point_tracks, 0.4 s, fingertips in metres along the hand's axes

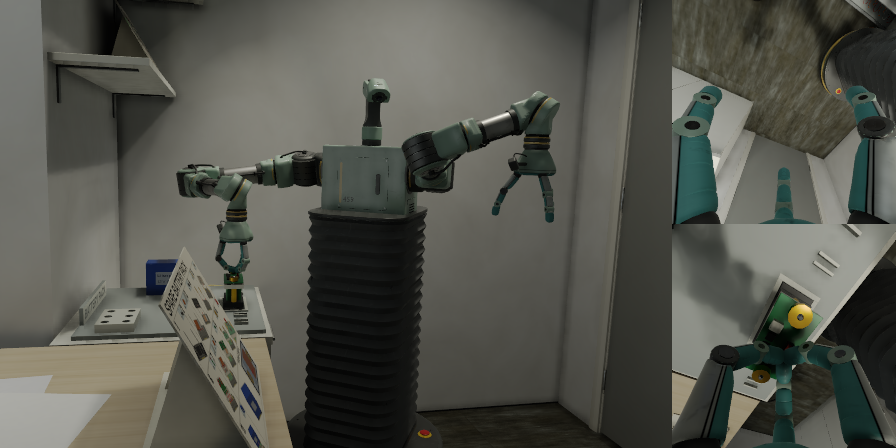R -288 138 1614, -3 99 13, 98 0 20, 0, tips 0 -8 134, 6 4 133, -8 4 133. L 466 -28 1337, -3 99 13, -93 -8 35, 142, tips 0 82 147, 71 -41 147, -71 -41 147. Base. Camera 470, 3 -99 -13
0: (235.5, 229.6, 1.598)
1: (231.7, 270.8, 1.612)
2: (238.8, 270.7, 1.616)
3 thumb: (0.000, -0.008, 0.134)
4 index: (0.006, 0.004, 0.133)
5 middle: (-0.008, 0.004, 0.133)
10: (534.3, 161.0, 1.321)
11: (495.3, 209.2, 1.366)
12: (567.0, 213.9, 1.309)
13 thumb: (0.000, 0.082, 0.147)
14 index: (0.071, -0.041, 0.147)
15 middle: (-0.071, -0.041, 0.147)
base: (0.000, 0.000, 0.000)

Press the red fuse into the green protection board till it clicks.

0: (235.6, 233.5, 1.600)
1: (231.9, 274.7, 1.614)
2: (238.9, 274.6, 1.618)
3 thumb: (0.000, -0.005, 0.131)
4 index: (0.002, 0.001, 0.131)
5 middle: (-0.004, 0.002, 0.131)
10: (534.4, 161.0, 1.321)
11: (495.5, 209.3, 1.366)
12: (567.2, 213.9, 1.309)
